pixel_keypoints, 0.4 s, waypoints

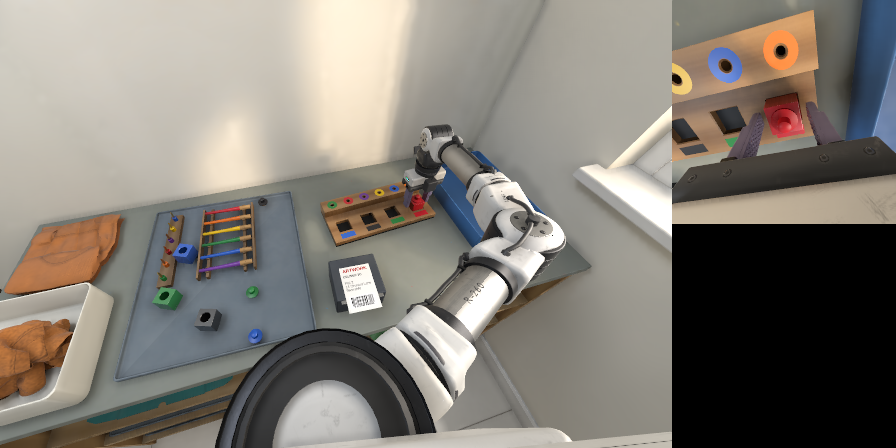R 258 -76 827, 1 63 78, 94 -27 21, 58. Base. Camera 1463, 0 -63 -78

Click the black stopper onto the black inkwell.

R577394440561446451575441444
